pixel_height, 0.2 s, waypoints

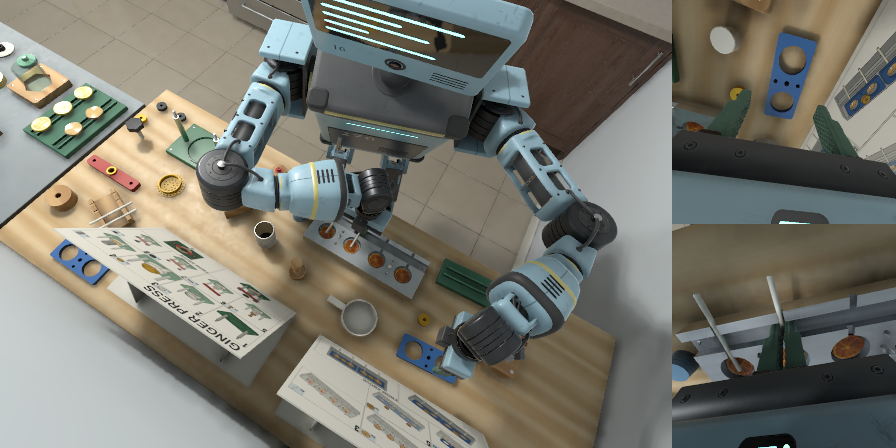R 134 854 403, 0 100 0, 86 0 -51, 5. L 295 783 93, 0 100 0, -42 0 -91, 76. Base. Camera 888, 7 89 44, 100 -8 0

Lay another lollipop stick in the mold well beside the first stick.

R360230034500500500510 L444350105 B500500500
